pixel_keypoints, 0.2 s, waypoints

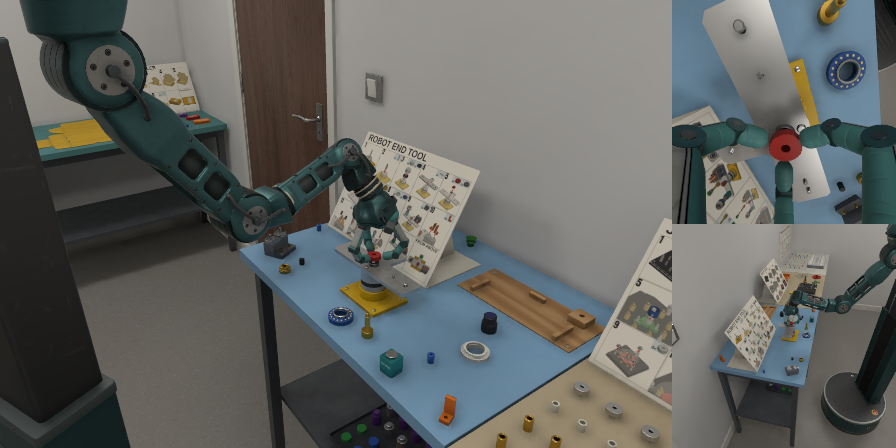R 86 76 1155, 1 90 44, -96 -11 25, 35, tips 0 -26 136, 22 13 136, -22 13 136. Base. Camera 1529, -2 -90 -44

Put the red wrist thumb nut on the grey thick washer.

R538477500547547509526551490t500500500i499500499m500500500 B500500500
